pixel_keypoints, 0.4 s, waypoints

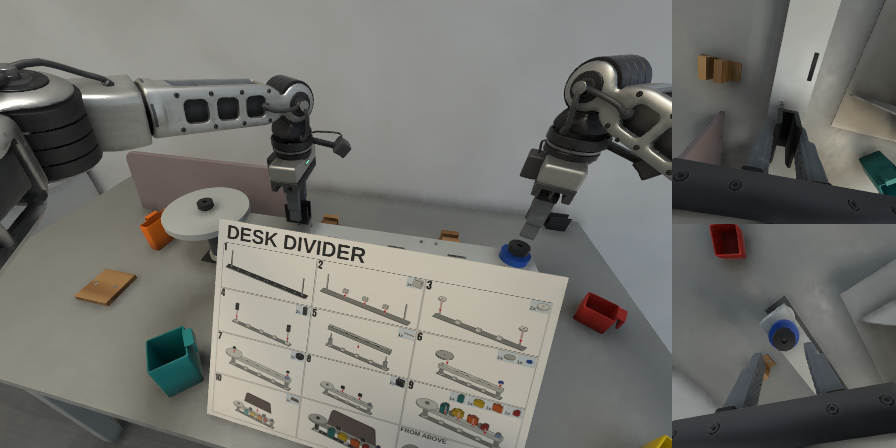R 323 -3 473, 0 79 62, -58 50 -64, 47. L -74 -28 570, -1 79 62, -22 60 -77, 23. Base. Head 14 38. Camera 1250, 0 -79 -62

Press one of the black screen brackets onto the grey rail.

R730394499 L464403526465491530470477518 B500500500
